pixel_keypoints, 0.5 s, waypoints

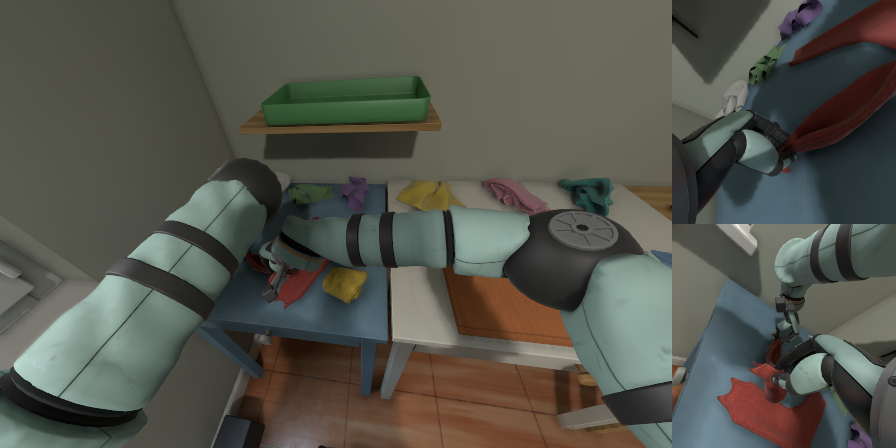R -129 106 502, 0 68 74, -75 -49 45, 0, tips 14 38 103, 19 48 105, 4 45 104. L -274 100 665, 8 73 68, -28 67 -68, 1, tips 14 -35 102, 20 -49 105, 4 -49 103. Base. Head 17 29. Camera 1257, -8 -73 -68

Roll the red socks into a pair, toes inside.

R430518497445572497439564497t503525486i497482491m500492496 L389498489405545494407540486t503474486i496518492m500508497 B500500500
